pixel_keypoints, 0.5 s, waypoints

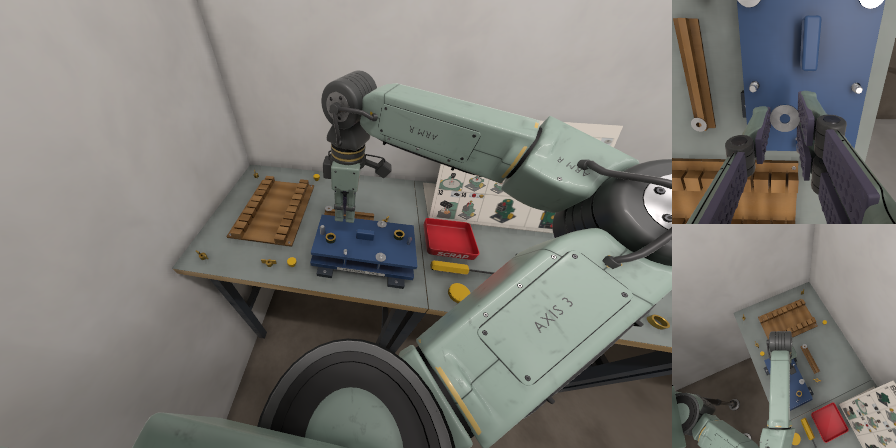R 23 -32 537, 0 66 75, -16 74 -66, 21. Base. Camera 519, 0 -67 -74

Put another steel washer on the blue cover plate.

R511446377511503395508521398 B500500500
